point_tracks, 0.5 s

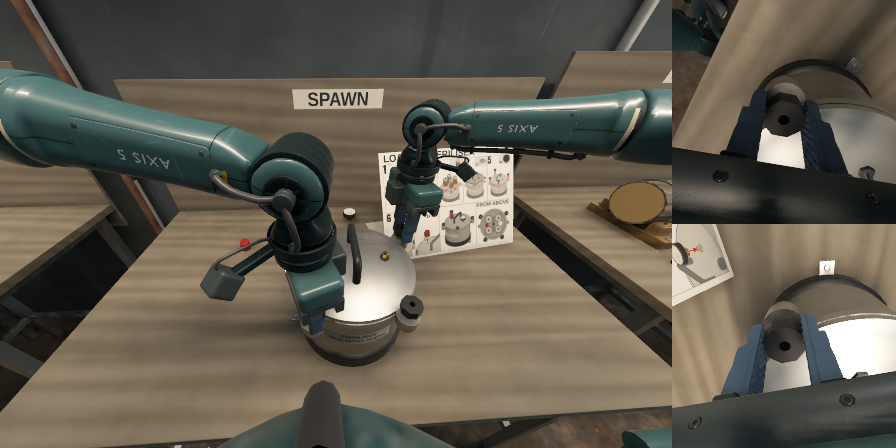R 138 15 465, 0 80 60, 22 58 -78, 29. L -35 126 318, 0 80 61, -41 -55 73, 29. Base. Camera 475, 0 -80 -60
0: (414.0, 176.7, 0.393)
1: (396.6, 223.3, 0.484)
2: (407.2, 237.7, 0.445)
10: (303.7, 250.8, 0.245)
11: (305.1, 298.0, 0.335)
12: (316.5, 327.2, 0.300)
base: (0.000, 0.000, 0.000)

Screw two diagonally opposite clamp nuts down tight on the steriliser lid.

0: (412.4, 175.9, 0.393)
1: (406.7, 225.3, 0.477)
2: (393.1, 233.9, 0.454)
10: (304.1, 250.3, 0.244)
11: (320.5, 299.4, 0.332)
12: (300.9, 324.3, 0.302)
